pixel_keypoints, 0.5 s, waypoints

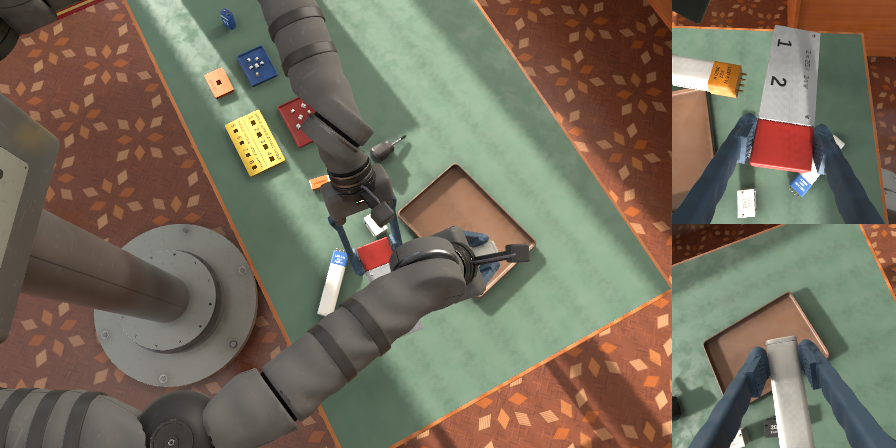R 241 49 849, 52 -6 85, 35 92 -16, 30. L 68 54 857, 27 73 63, -93 36 -2, 54. Camera 1055, -1 -25 -97

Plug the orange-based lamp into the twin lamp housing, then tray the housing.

R609563501629532500639566502 L523465500522557500557537500
